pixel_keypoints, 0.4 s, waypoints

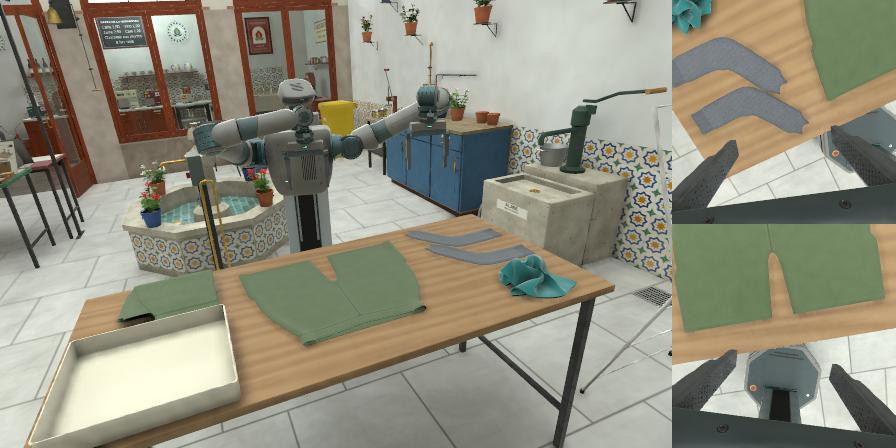R -102 -149 1499, 7 92 39, -100 8 -1, 128. L 355 -231 1531, 7 92 39, -100 8 -1, 128. Base. Camera 728, -7 -92 -39

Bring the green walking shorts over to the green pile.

R470395500 L590365500 B537602463
